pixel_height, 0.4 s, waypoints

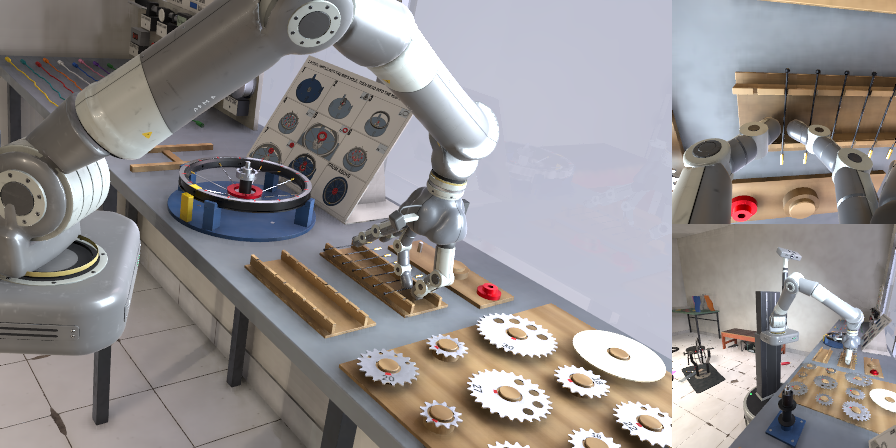R 214 520 1068, -7 99 10, -59 -12 80, 6, tips 0 -16 176, 30 125 157, 0 13 178, -30 125 156. Base. Camera 552, 6 38 92, 99 -15 0

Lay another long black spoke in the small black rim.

R413281032500500500494t500504499i500500500m500495500r500499501 B500500500
